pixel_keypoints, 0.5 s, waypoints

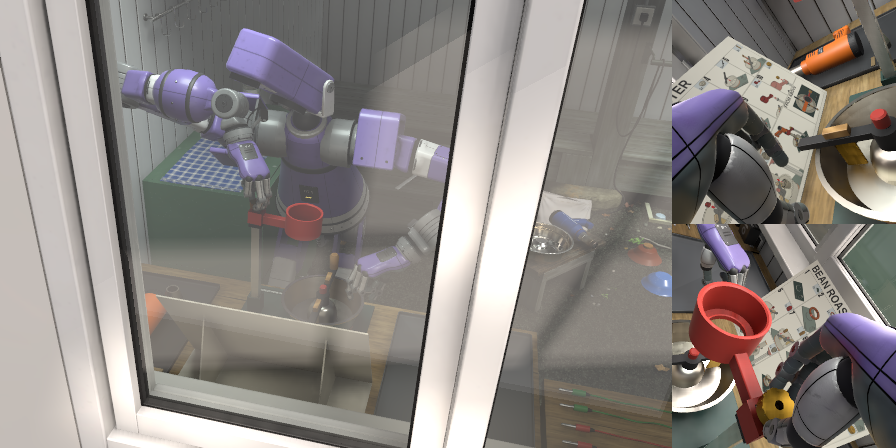R -181 -52 1565, -6 85 52, 51 48 -72, 22, tips 14 27 124, 24 65 126, 6 63 125, -10 43 55. L 58 161 1543, -29 86 43, 91 11 40, 23, tips 15 -20 124, 15 -73 125, 7 -44 74, -10 -40 66. Base. Camera 1087, 5 -86 -51

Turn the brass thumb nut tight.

R421393500419462494421468504t506517496i498488496m500495499r500499501 L542538500534606501515604499t500500500i500499500m500500500r500500500 B500500500
